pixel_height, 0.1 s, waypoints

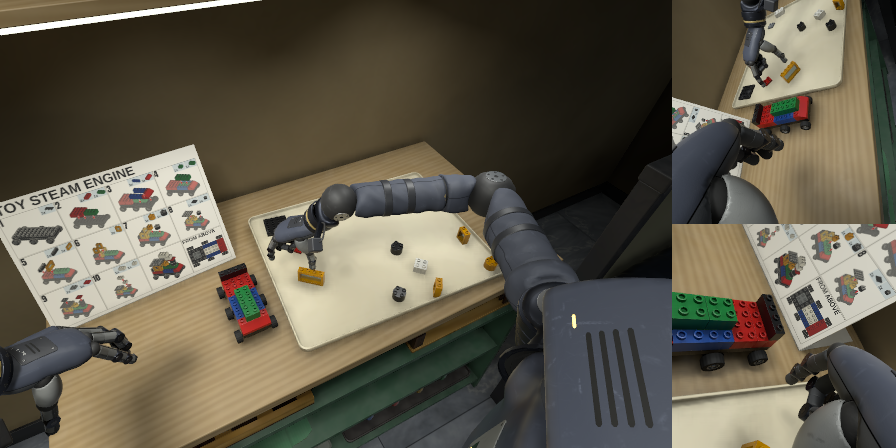R -89 733 613, 0 100 0, -97 0 26, 58, tips 15 -3 124, 15 97 125, 6 43 74, -10 41 66, -21 39 59. L -325 564 238, 0 100 0, -53 0 -85, 96, tips 15 12 123, 21 -106 124, 4 -106 125, -13 -107 122, -28 -104 102. Base. Camera 818, 1 71 71, 100 -2 0

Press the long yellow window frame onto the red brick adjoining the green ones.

R306260085500498499499t500500500i500500500m500500500r500500499l500500500 L091388254500500500500 B500500500
